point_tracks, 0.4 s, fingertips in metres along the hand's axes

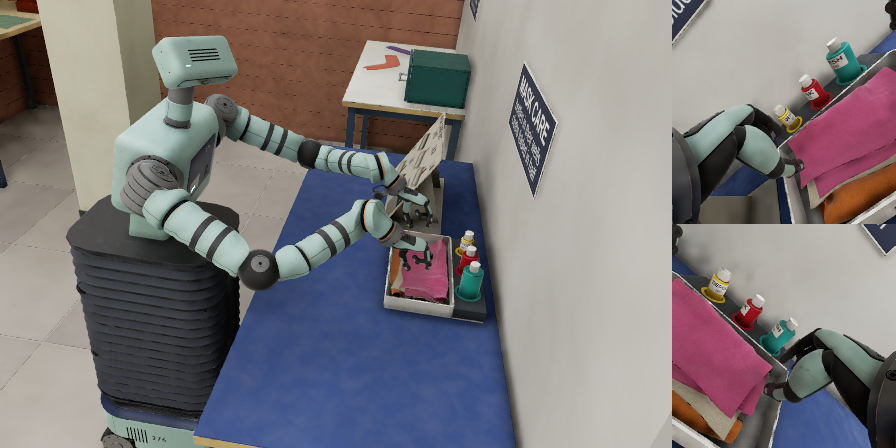R 206 107 1370, 19 80 57, 97 -7 -22, 21, tips 12 16 104, 13 63 105, 5 36 62. L 236 1 1542, 16 90 41, -97 7 22, 21, tips 12 -16 104, 13 -63 105, 6 -37 62. Base. Camera 911, 7 -84 -53
0: (411.6, 227.7, 1.301)
1: (408.5, 265.9, 1.374)
2: (425.0, 265.0, 1.365)
3 thumb: (0.012, 0.016, 0.104)
4 index: (0.013, 0.063, 0.105)
5 middle: (0.005, 0.036, 0.062)
10: (414.3, 183.9, 1.493)
11: (411.2, 223.8, 1.546)
12: (425.8, 222.7, 1.537)
13 thumb: (0.012, -0.016, 0.104)
14 index: (0.013, -0.063, 0.105)
15 middle: (0.006, -0.037, 0.062)
base: (0.000, 0.000, 0.000)

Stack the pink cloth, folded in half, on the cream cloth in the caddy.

0: (402.0, 222.8, 1.298)
1: (398.8, 261.4, 1.372)
2: (416.3, 260.4, 1.362)
3 thumb: (0.013, 0.014, 0.104)
4 index: (0.013, 0.064, 0.105)
10: (405.8, 179.6, 1.490)
11: (402.4, 219.7, 1.543)
12: (418.1, 218.6, 1.534)
13 thumb: (0.013, -0.014, 0.104)
14 index: (0.013, -0.065, 0.105)
